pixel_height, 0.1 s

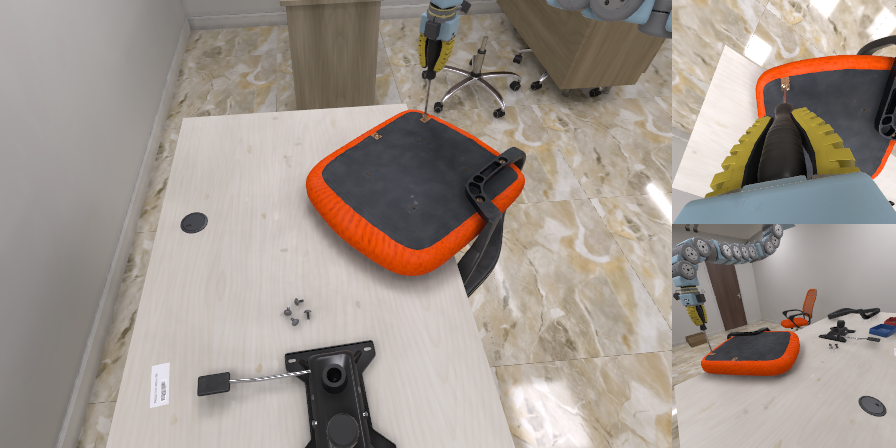R 245 605 1019, 0 100 0, 80 0 -60, 18. Base. Camera 854, -1 78 63, 100 2 0

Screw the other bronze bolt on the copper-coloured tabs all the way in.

R431065248500502500486 B500500500
